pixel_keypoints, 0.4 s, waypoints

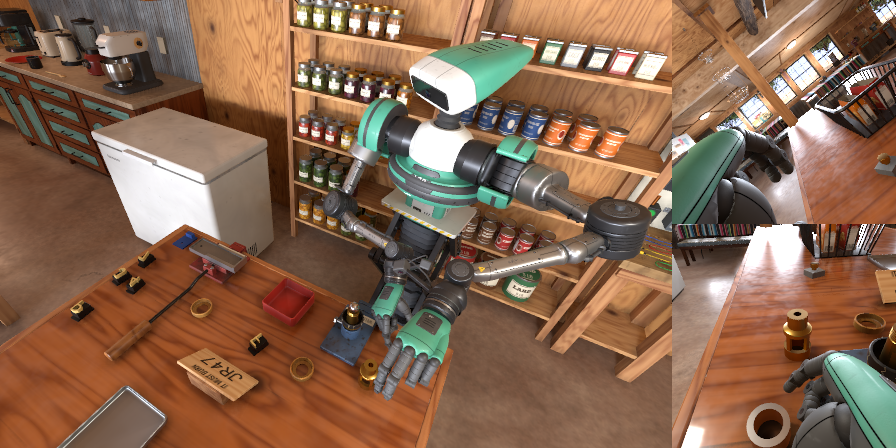R 170 293 863, 36 92 14, -76 37 -53, 48, tips 15 3 124, 15 90 125, 6 43 74, -10 40 66, -21 39 60. L 92 266 561, -39 91 13, 46 7 89, 46, tips 15 -16 124, 24 -77 125, 6 -77 125, -10 -40 66, -22 -39 59. Base. Camera 794, 6 -78 -62

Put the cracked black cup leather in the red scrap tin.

R526528441550590435531604442t500500500i500500500m500500500r500500500l501500499 L583641500559725496547743504t500500500i500500500r500500500
